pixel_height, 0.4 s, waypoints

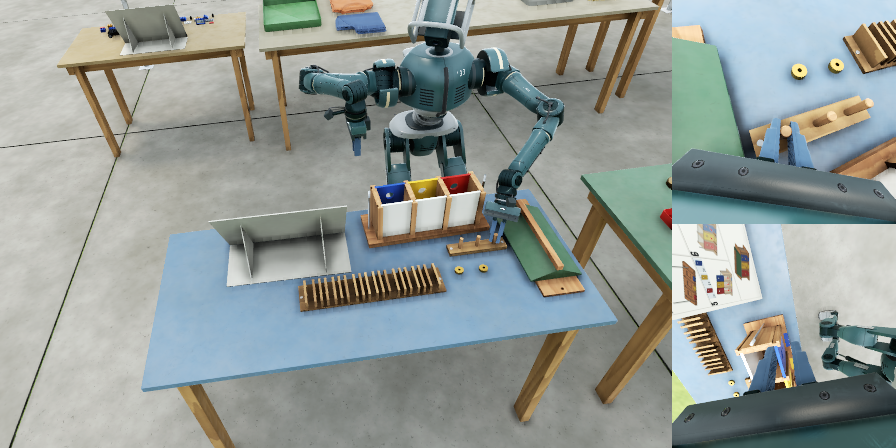R 20 891 1272, 0 100 0, -15 0 99, 22. L 479 1162 1097, -25 77 -59, -92 -1 39, 12. Base. Camera 1203, -4 69 72, 100 5 0

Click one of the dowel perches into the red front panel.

R356149312 L504202195500501499488 B500500500
